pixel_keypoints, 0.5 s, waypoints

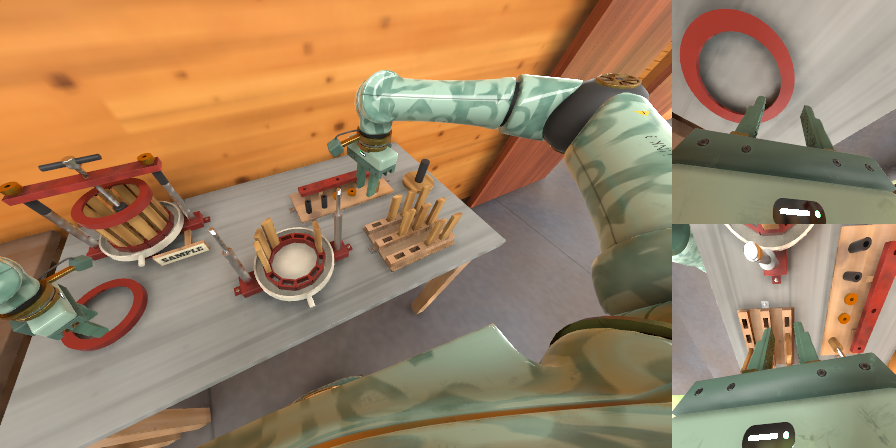R 75 -92 561, -1 62 79, -58 -65 50, 28. L -539 220 499, 0 63 77, 81 45 -37, 50. Base. Camera 1389, 0 -62 -78

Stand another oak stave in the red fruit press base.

R582400550575467540563450543 L204617500266661500253632500 B500500500
